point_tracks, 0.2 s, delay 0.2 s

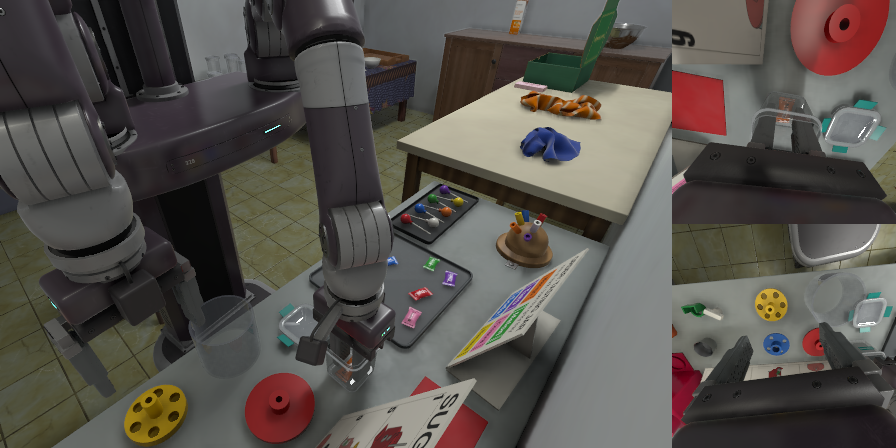R -199 129 381, 0 81 59, 60 -47 64, 94. L 21 192 495, 1 81 58, -74 -39 55, 26. Base. Camera 468, 0 -81 -59
0: (107.4, 259.2, 0.310)
1: (94.6, 383.1, 0.344)
2: (195.4, 309.5, 0.417)
10: (352.4, 301.6, 0.425)
11: (338.2, 350.6, 0.508)
12: (363.2, 370.3, 0.483)
base: (0.000, 0.000, 0.000)

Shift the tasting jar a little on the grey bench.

0: (107.6, 259.3, 0.310)
1: (94.8, 383.3, 0.344)
2: (195.5, 309.7, 0.417)
10: (352.8, 299.9, 0.424)
11: (335.4, 347.4, 0.509)
12: (365.7, 371.3, 0.479)
